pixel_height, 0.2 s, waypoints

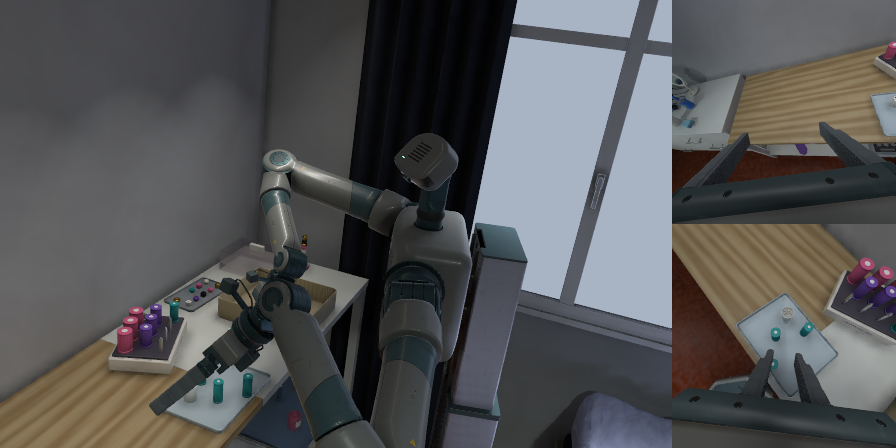R -151 908 1378, -40 91 -15, -37 -1 93, 38. L -210 689 890, -68 73 -2, 21 22 95, 128. Base. Camera 1059, 4 36 93, 99 -10 0

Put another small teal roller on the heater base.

R248363104499494499500 L177388370500500500500 B500500500
